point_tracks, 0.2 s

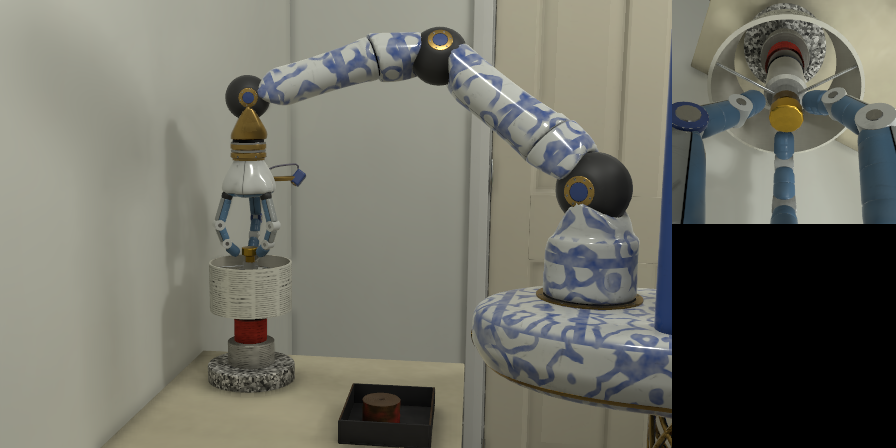R -146 39 1458, 0 99 15, -12 15 -98, 35, tips 0 -26 146, 21 13 146, -22 13 146. Base. Camera 489, 0 -99 -15
0: (247.8, 175.5, 1.440)
1: (252.3, 243.2, 1.485)
2: (245.2, 248.8, 1.431)
3: (0.000, -0.026, 0.146)
4: (0.021, 0.013, 0.146)
5: (-0.022, 0.013, 0.146)
base: (0.000, 0.000, 0.000)

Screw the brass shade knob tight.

0: (247.7, 175.1, 1.440)
1: (247.8, 243.2, 1.481)
2: (249.7, 248.0, 1.434)
3: (0.000, -0.022, 0.146)
4: (0.019, 0.011, 0.146)
5: (-0.018, 0.011, 0.146)
